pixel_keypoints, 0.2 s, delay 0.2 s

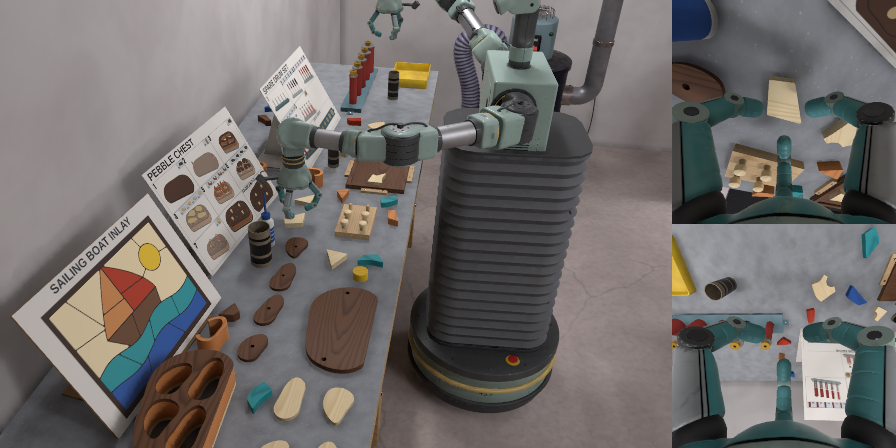R 183 -655 2216, 0 83 56, -67 42 -62, 45, tips 0 -30 132, 27 15 133, -27 15 133. L -111 -35 1752, 0 83 56, -69 -40 60, 49, tips 0 33 133, 28 -16 133, -28 -16 133. Base. Camera 981, 0 -83 -55

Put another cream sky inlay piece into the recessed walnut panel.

R552168500557216501544225499t500500500i500500500m500499500 L457425501450473502468489499t500500500i500499501m500500500 B500500500
